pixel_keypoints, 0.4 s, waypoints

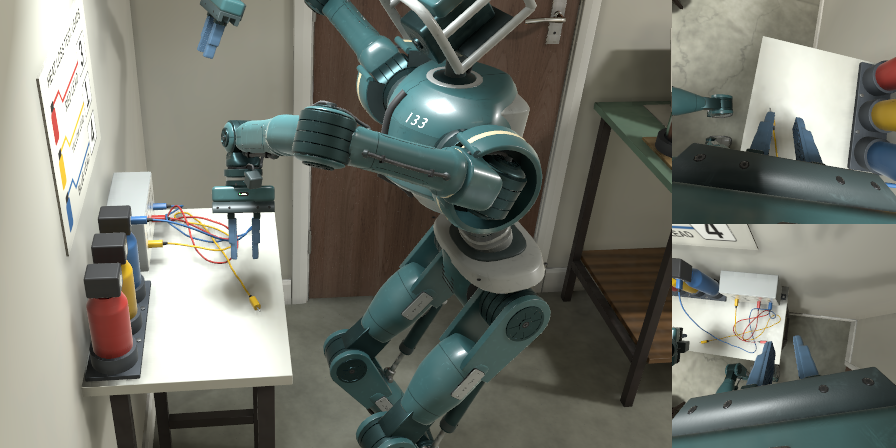R -266 -360 1684, -38 86 34, -44 -49 75, 27. L -166 52 1489, 1 100 6, -100 2 -9, 27. Base. Camera 966, 3 -84 -53

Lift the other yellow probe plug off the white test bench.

R390156500 L404492521406590519429580528
